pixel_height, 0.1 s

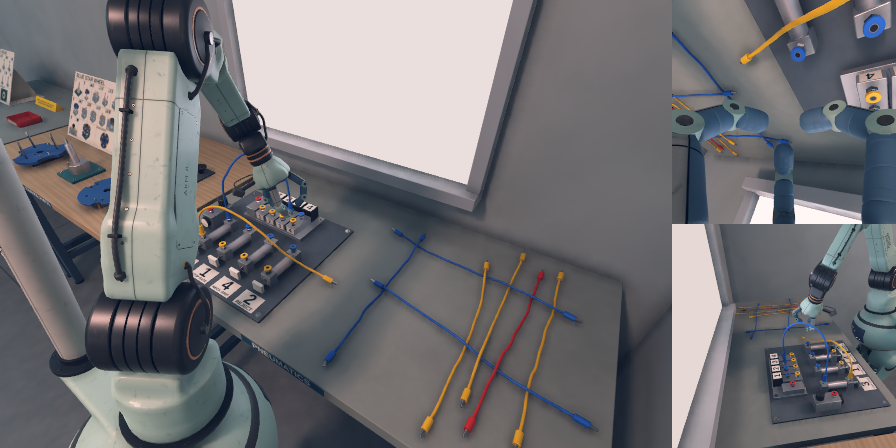R -118 525 752, 40 91 -10, 2 10 99, 30, tips 0 -23 132, 20 12 132, -20 11 133. Base. Camera 693, 0 60 80, 100 1 0

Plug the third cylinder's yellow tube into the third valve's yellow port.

R299218149488486501501t500500501i500500500m500500500 B500500500
